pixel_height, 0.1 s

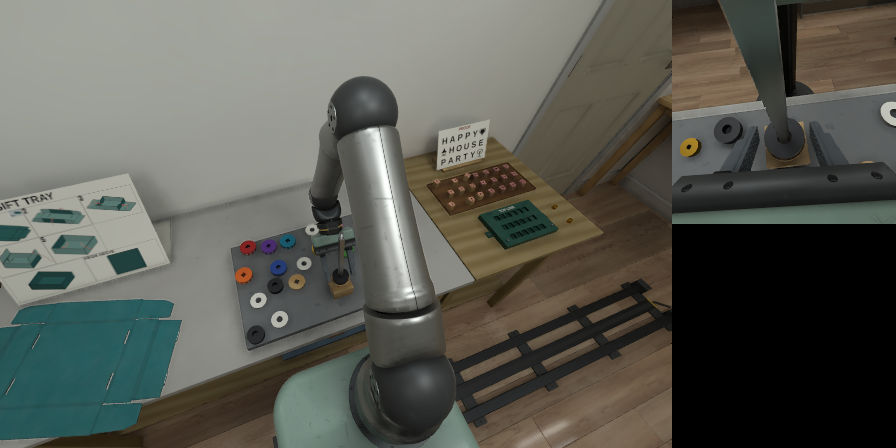R 12 711 379, 21 72 -67, -96 0 -30, 59. Base. Head -19 52. Camera 818, 0 79 61, 100 0 0

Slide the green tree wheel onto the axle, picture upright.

R337263109 B500500500 E499500
